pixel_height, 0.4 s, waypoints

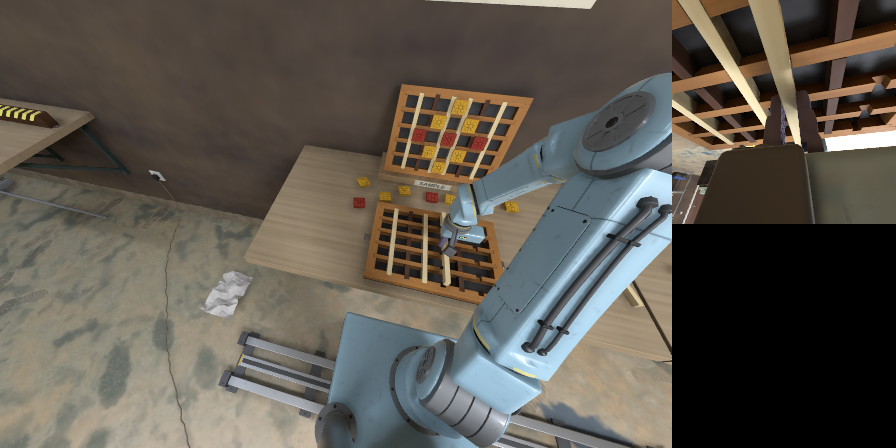R 334 599 360, -1 100 -5, 97 0 -25, 13. Base. Camera 656, 0 81 59, 100 0 0

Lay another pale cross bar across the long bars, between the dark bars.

R442243048500500500487 B500500500
